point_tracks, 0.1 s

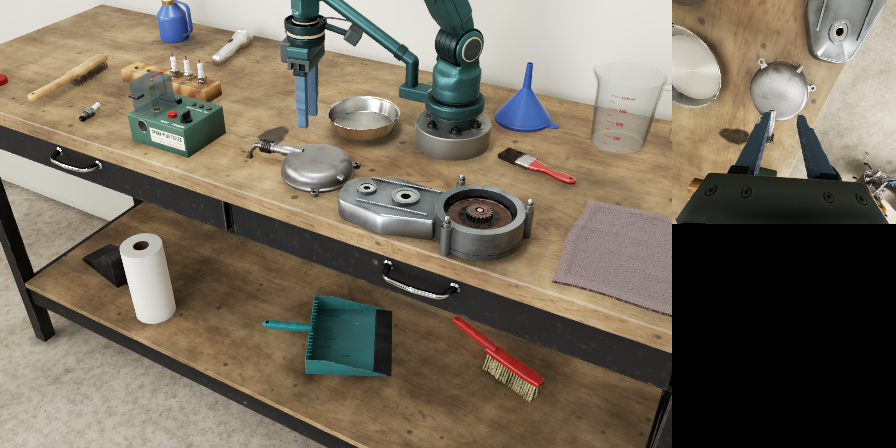R -50 -193 1253, 0 81 58, -31 56 -77, 38. Camera 694, -3 -82 -58
0: (305.3, 48.7, 1.183)
1: (312.3, 106.6, 1.276)
2: (301.2, 120.9, 1.231)

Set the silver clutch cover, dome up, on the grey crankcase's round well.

0: (287.5, 56.8, 1.222)
1: (296.6, 111.6, 1.317)
2: (282.3, 127.0, 1.268)
